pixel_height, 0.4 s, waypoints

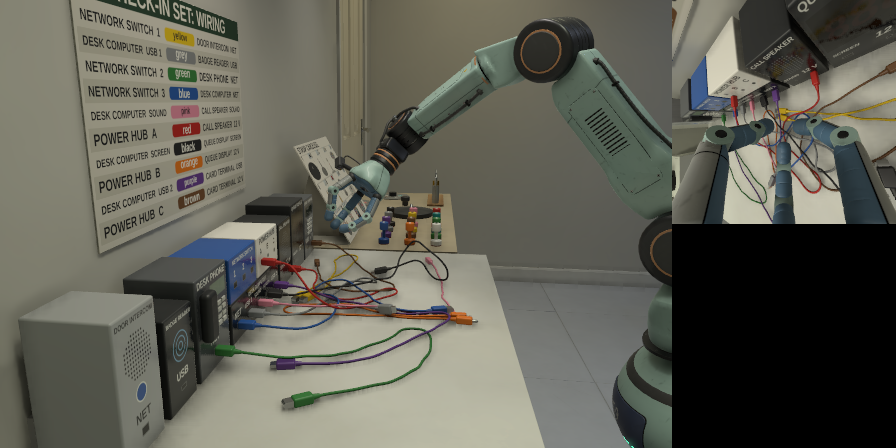R -1 245 1098, -62 70 -34, 62 71 33, 25, tips 0 -21 146, 18 10 146, -18 10 146. Base. Camera 381, 0 22 98, 100 1 0

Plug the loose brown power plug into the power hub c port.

R332215144503551503502t500500501i501501501m498501501 B500500500
